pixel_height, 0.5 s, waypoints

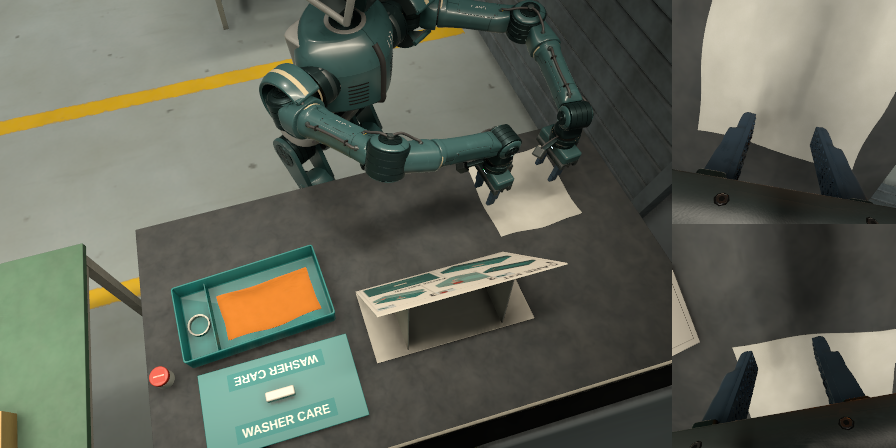R 359 1085 662, 3 100 -3, -35 4 94, 50. L 539 1093 738, 3 100 -4, -35 4 93, 50. Base. Camera 1201, -3 88 47, 100 3 0

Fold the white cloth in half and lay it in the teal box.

R496180081505517503500 L562162081505516503500 B500500500
